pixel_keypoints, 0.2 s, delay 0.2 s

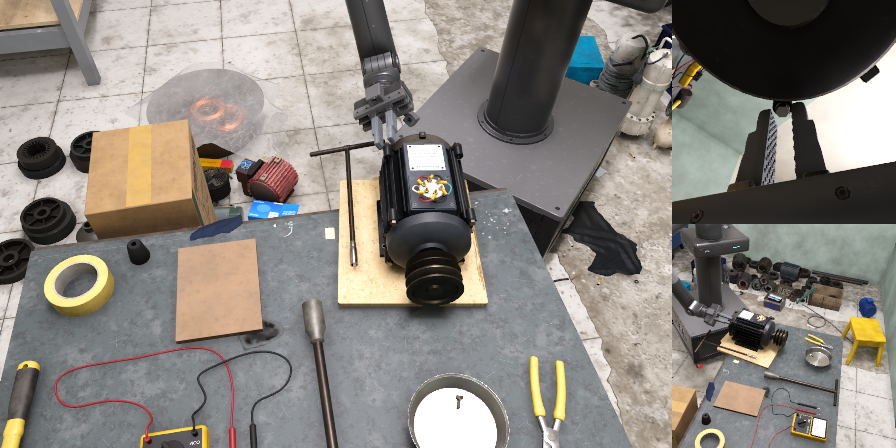R 92 -158 1033, -2 78 -63, 85 -32 -42, 15. Camera 871, -1 -62 -78

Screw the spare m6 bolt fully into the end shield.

R545312500541375497555370504
